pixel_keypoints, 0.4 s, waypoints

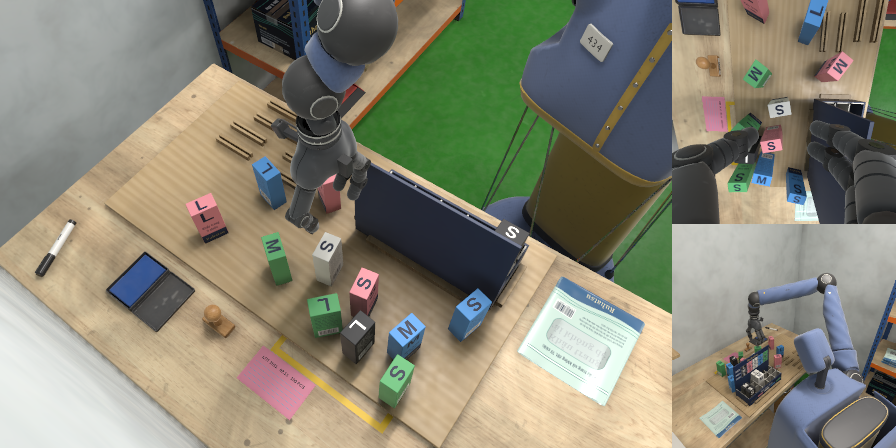R -11 -32 896, 6 50 86, 63 -69 36, 66, tips 0 -45 176, 15 43 178, -15 43 178. Base. Camera 1916, -5 -51 -86

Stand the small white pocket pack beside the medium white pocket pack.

R484465613477550598499490603t500500500i500500500m500500500 B500500500
